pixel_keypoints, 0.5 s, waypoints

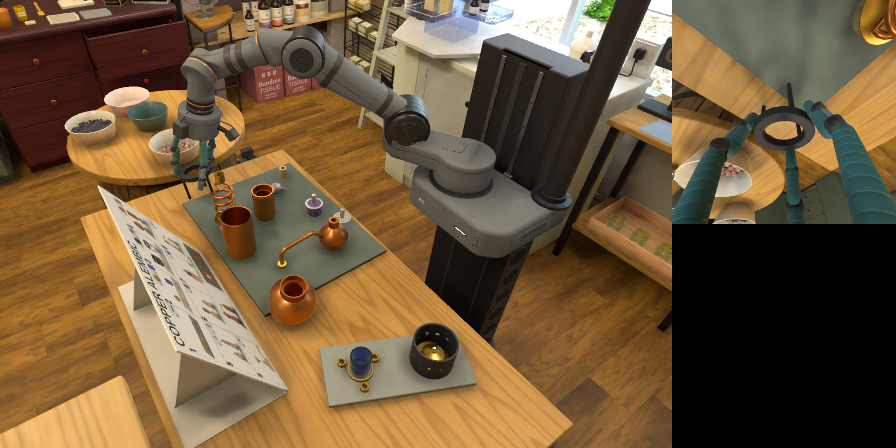R -375 -132 1232, -25 73 64, 47 67 -58, 81. Base. Camera 1641, 1 -74 -67

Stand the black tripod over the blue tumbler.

R356289391347343396360373397 B500500500
